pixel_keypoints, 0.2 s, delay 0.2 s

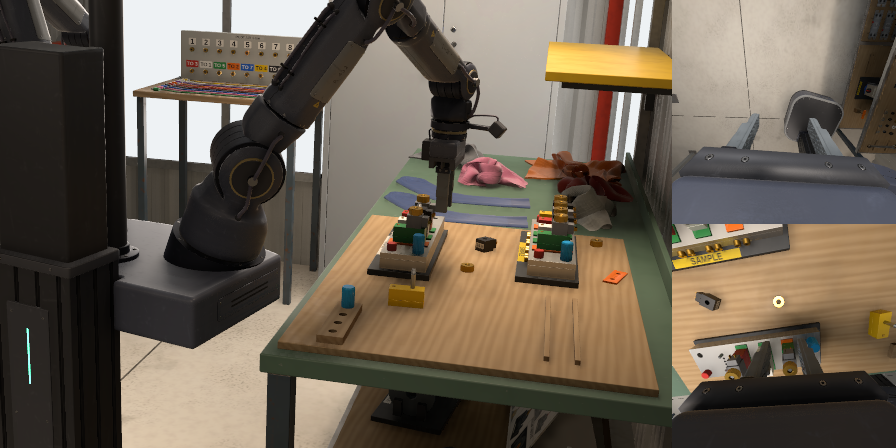R 196 -39 1739, -4 96 27, -28 25 -93, 38. L -524 -177 2006, -5 96 27, 96 12 -25, 70. Base. Camera 562, 4 -96 -27

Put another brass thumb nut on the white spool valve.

R626400504610489501631501506 L250288500270376500232370500 B500500500
